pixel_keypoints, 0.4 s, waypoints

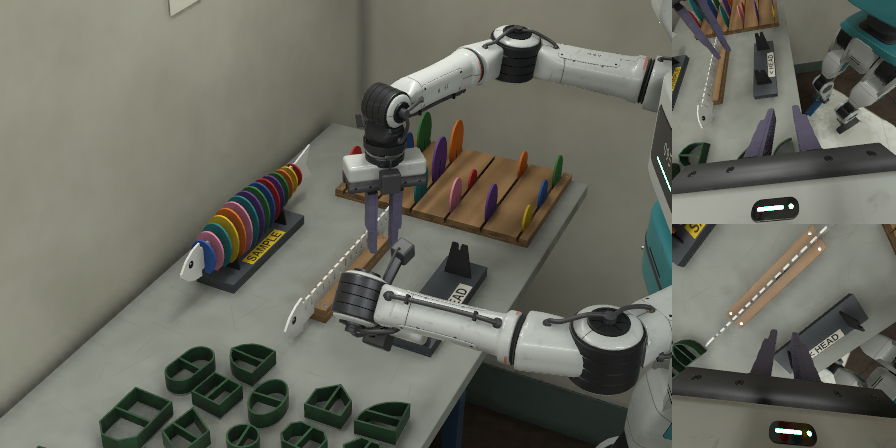R 79 32 1839, 0 84 55, 97 -13 19, 24. L 112 158 1590, 32 25 91, 89 25 -38, 30. Base. Camera 2007, 0 -84 -54

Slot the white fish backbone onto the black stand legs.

R525427526512513531537519520 L553638500 B500500500
